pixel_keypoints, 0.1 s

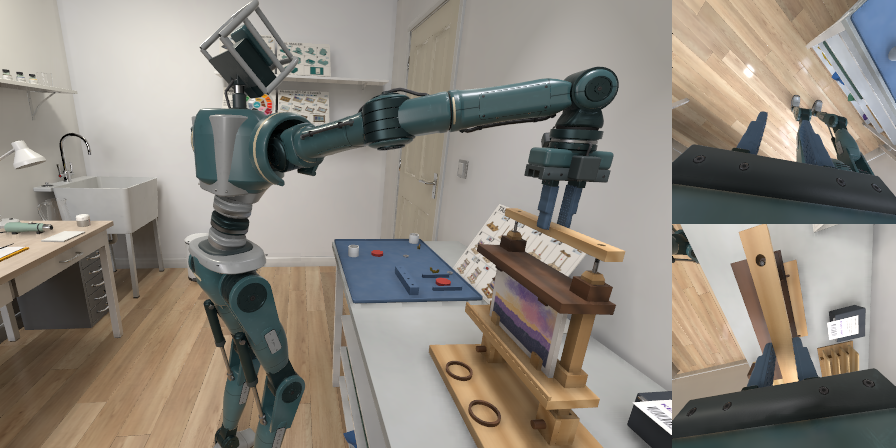R 372 -4 570, -5 96 28, 100 3 8, 25. L -268 -199 1449, -4 96 27, 65 23 -73, 46. Base. Camera 514, 3 -96 -28

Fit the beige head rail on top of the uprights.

R733388500710496502721496498 L437388500 B500500500
